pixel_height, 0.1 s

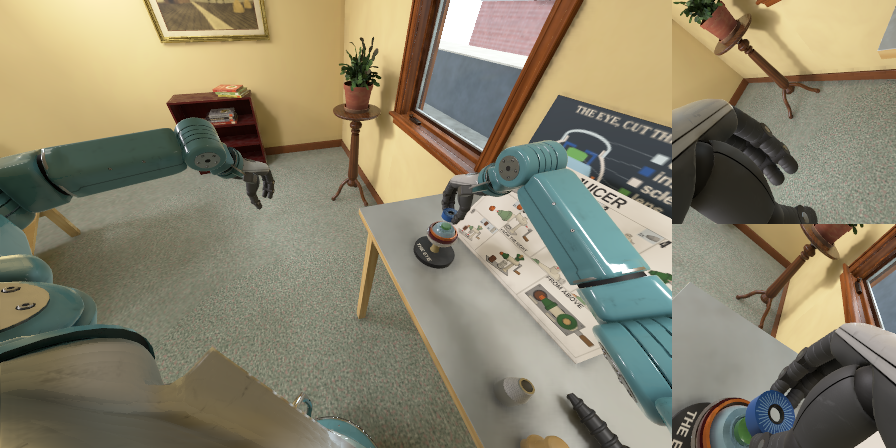R 296 380 431, 0 100 0, -1 0 100, 34, tips 15 21 125, 21 70 126, 4 69 125. L -194 372 476, 0 100 1, -29 0 -96, 32, tips 15 -23 125, 21 -70 125, 4 -70 125. Base. Camera 544, 0 70 72, 100 0 0

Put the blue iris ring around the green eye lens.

R450212162500500500485t500507499i500494499m500498500 L262198172t500501500i500500500m500500500 B500500500
